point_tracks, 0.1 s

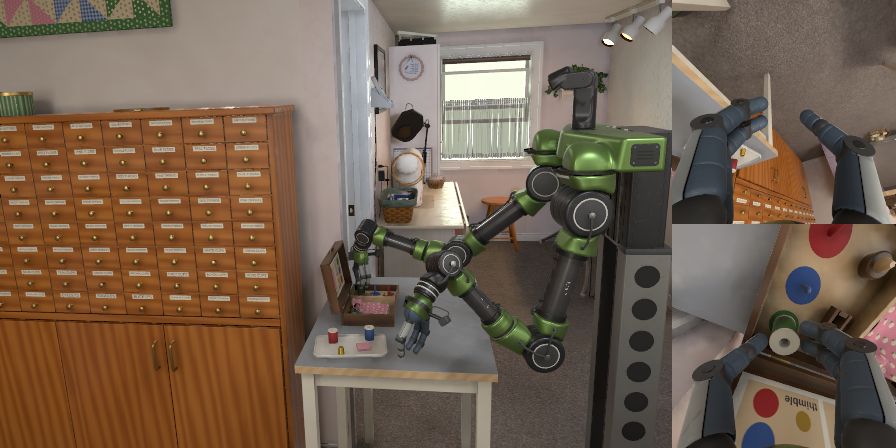R 98 232 2177, 4 97 23, 35 20 -91, 35, tips 0 -27 145, 12 25 147, -12 26 147. L 184 319 1417, -21 94 27, -63 8 -77, 35, tips 0 27 145, 12 -25 146, -12 -25 147. Base. Camera 1595, -4 -97 -23
0: (358.9, 252.7, 2.150)
1: (357.1, 280.0, 2.202)
2: (362.7, 284.1, 2.152)
3: (0.000, -0.027, 0.145)
4: (0.012, 0.025, 0.147)
5: (-0.012, 0.026, 0.147)
10: (418.5, 305.6, 1.385)
11: (400.9, 350.5, 1.396)
12: (412.3, 345.1, 1.438)
13: (0.000, 0.027, 0.145)
14: (0.012, -0.025, 0.146)
15: (-0.012, -0.025, 0.147)
base: (0.000, 0.000, 0.000)

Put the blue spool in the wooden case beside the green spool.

0: (358.6, 243.7, 2.129)
1: (356.7, 271.3, 2.182)
2: (362.5, 275.4, 2.131)
4: (0.012, 0.026, 0.147)
10: (418.5, 305.6, 1.385)
11: (400.9, 350.6, 1.396)
12: (412.4, 345.2, 1.438)
13: (0.000, 0.027, 0.146)
14: (0.012, -0.026, 0.147)
15: (-0.012, -0.026, 0.147)
